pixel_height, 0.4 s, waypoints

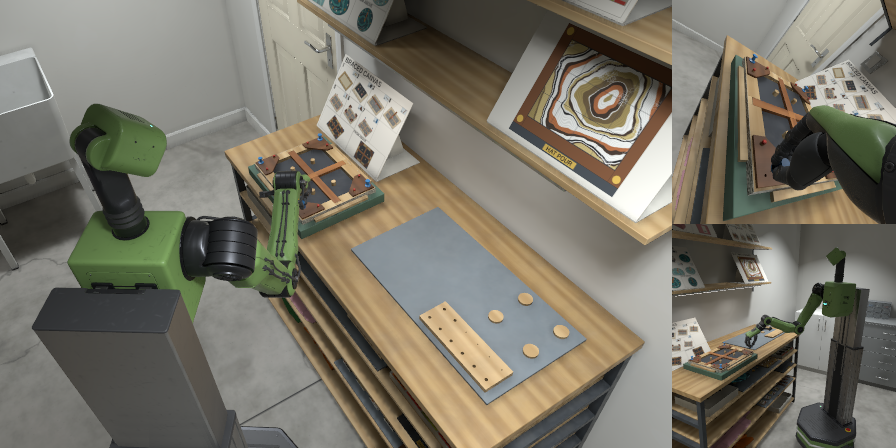R -174 1186 1323, 13 99 8, 3 -9 100, 1, tips 15 36 124, 24 51 125, 7 53 125, -10 42 58. Base. Camera 1294, -4 70 72, 100 6 0

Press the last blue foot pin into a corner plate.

R301205096500500500499t501508498i498497499m500496498r500499501 B500500501
